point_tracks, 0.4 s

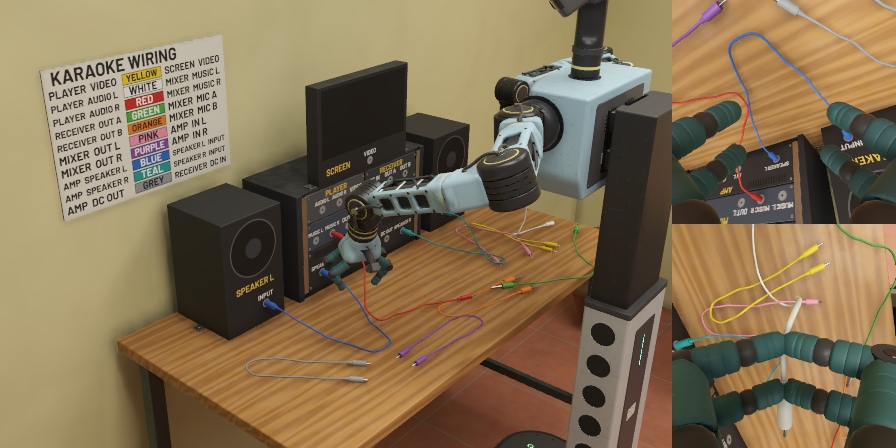R 486 -151 2183, 16 86 49, 51 36 -78, 0, tips 19 -5 109, 19 6 109, -19 6 106, -19 -7 106. L 41 120 1726, -9 75 66, -95 14 -28, 57, tips 19 36 119, 19 -37 119, -19 -37 119, -19 36 119. Base. Camera 1015, -1 -91 -41
0: (513.0, 126.2, 2.124)
1: (512.7, 165.8, 2.191)
2: (517.8, 168.1, 2.175)
3: (0.019, -0.005, 0.109)
4: (0.019, 0.006, 0.109)
5: (-0.019, 0.006, 0.106)
6: (-0.019, -0.007, 0.106)
10: (360.3, 237.8, 1.646)
11: (337.2, 281.9, 1.715)
12: (371.2, 276.3, 1.736)
13: (0.019, 0.036, 0.119)
14: (0.019, -0.037, 0.119)
15: (-0.019, -0.037, 0.119)
16: (-0.019, 0.036, 0.119)
base: (0.000, 0.000, 0.000)

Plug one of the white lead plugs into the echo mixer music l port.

0: (512.6, 94.4, 2.080)
1: (505.2, 138.6, 2.132)
2: (512.8, 139.4, 2.125)
3: (0.019, 0.008, 0.097)
4: (0.019, -0.013, 0.091)
5: (-0.019, -0.006, 0.095)
6: (-0.019, 0.006, 0.095)
10: (360.3, 237.9, 1.646)
11: (337.1, 282.1, 1.715)
12: (371.3, 276.4, 1.736)
13: (0.019, 0.037, 0.119)
